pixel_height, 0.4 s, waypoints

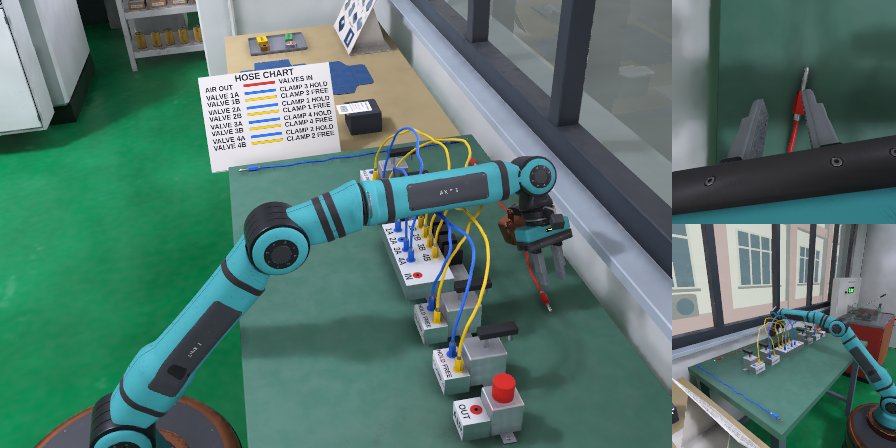R 405 939 1161, 19 89 -41, -90 0 -43, 35. Base. Camera 1001, -4 55 83, 100 7 0

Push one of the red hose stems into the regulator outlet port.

R545293016501515501495 B500500500
